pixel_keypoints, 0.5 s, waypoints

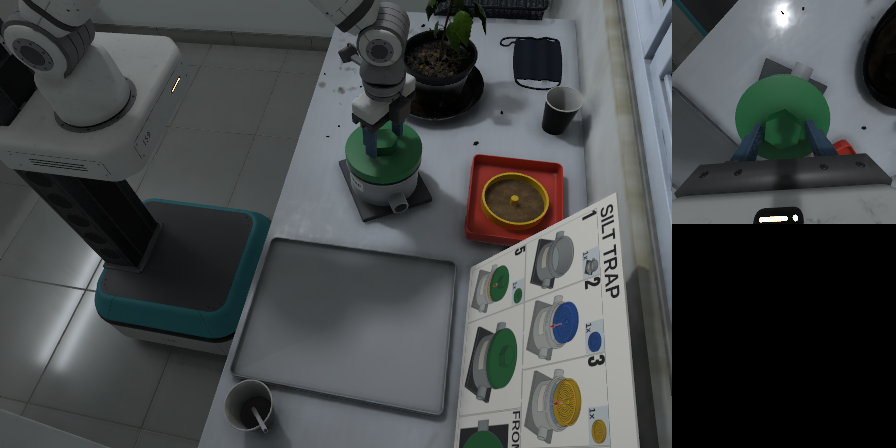R 89 -155 916, 9 54 83, 70 -63 34, 61. Base. Camera 819, -9 -54 -84

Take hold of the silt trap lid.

R547299500556396492538351509 B500500500
